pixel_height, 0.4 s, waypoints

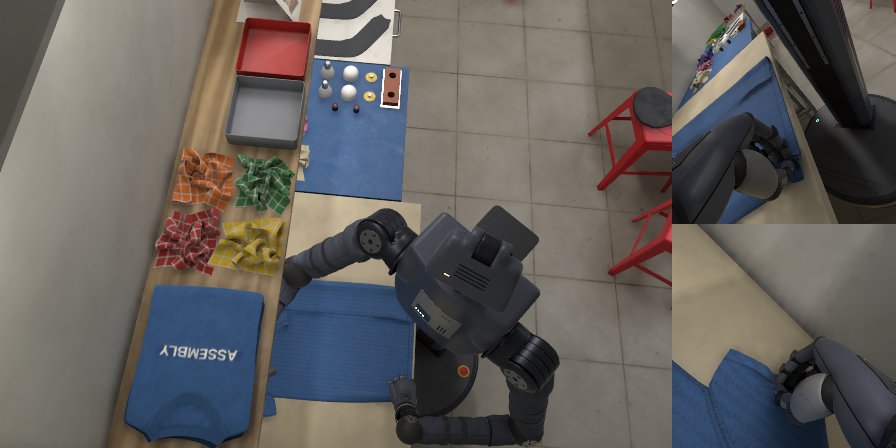R -237 1769 147, 0 100 -2, 7 -2 -100, 3, tips 17 44 119, 21 58 123, 4 64 124, -13 64 122, -28 66 109. L 233 1770 201, 0 100 5, -2 5 -100, 2, tips 17 -43 119, 21 -60 123, 4 -62 124, -12 -62 122, -28 -64 109. Base. Camera 1784, 1 92 39, 100 -1 0

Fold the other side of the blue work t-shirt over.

R247410015500500500497t500505499i500494499m500495500r500494500l500493500 L404391014500500500498t500493499i500507499m500504499r500504500l500504500 B500500500
